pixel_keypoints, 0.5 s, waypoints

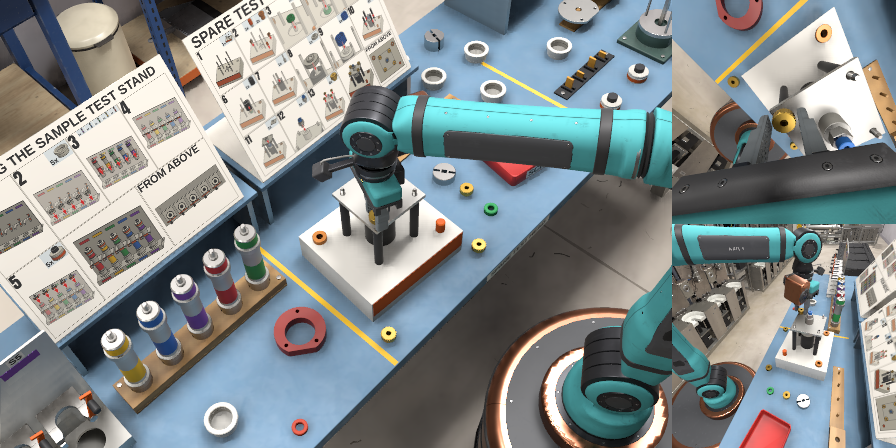R 69 -16 1264, 7 59 80, -35 -74 58, 33. Camera 1216, -7 -59 -80

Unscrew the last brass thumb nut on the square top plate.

R538416500542491508538478493
